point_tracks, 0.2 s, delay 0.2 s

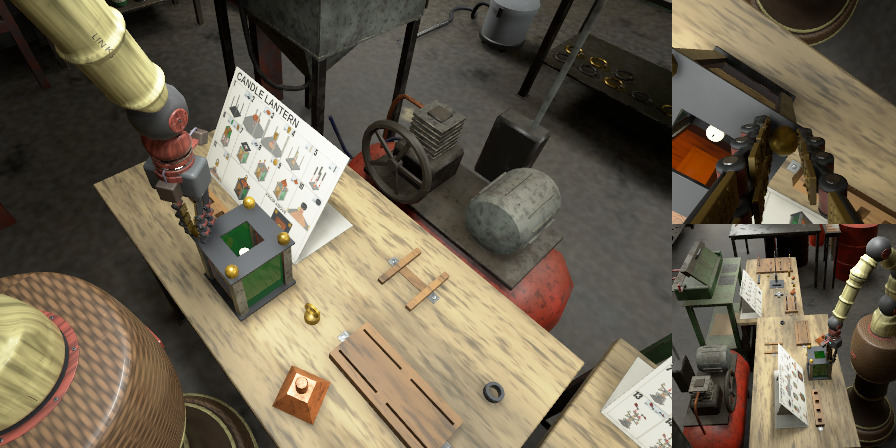R -273 6 815, -6 60 79, -97 -22 9, 23. Camera 863, 6 -61 -79
0: (181.9, 184.3, 0.720)
1: (206.3, 228.3, 0.813)
2: (185.5, 223.4, 0.817)

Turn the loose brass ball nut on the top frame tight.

0: (182.2, 184.4, 0.720)
1: (211.6, 226.5, 0.817)
2: (181.5, 225.2, 0.814)
